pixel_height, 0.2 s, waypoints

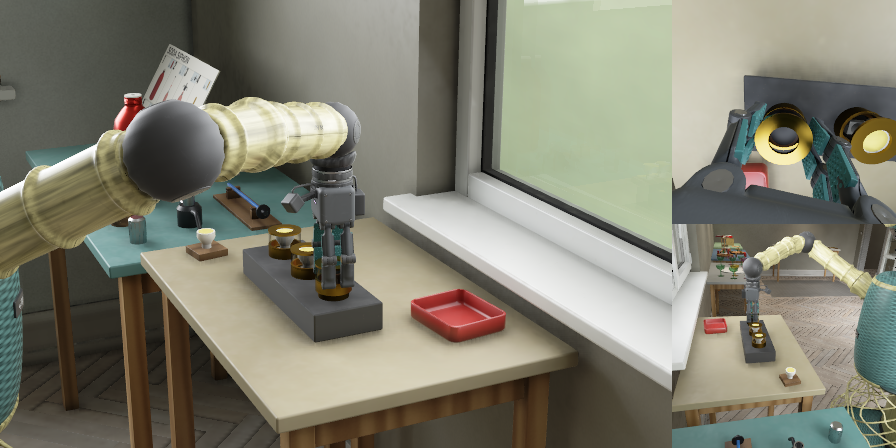R -9 653 1673, 0 100 -1, -21 1 98, 56. Camera 746, 0 32 95, 100 1 0

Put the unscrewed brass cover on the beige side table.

R332261107500500500491
